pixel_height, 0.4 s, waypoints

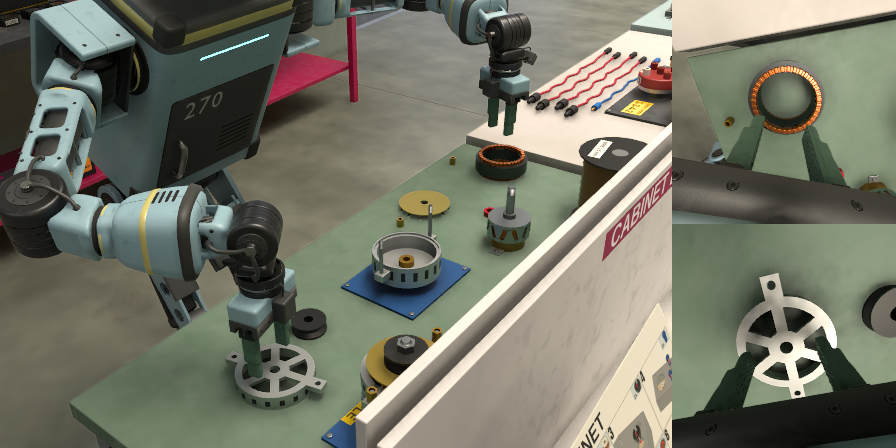R -134 728 855, 0 100 0, 44 0 90, 68. L 329 669 1514, 0 100 2, 46 2 -89, 43. Base. Camera 784, -2 51 86, 100 5 0

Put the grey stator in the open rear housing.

R268351056500501500500 L500139076500486500500 B500500500
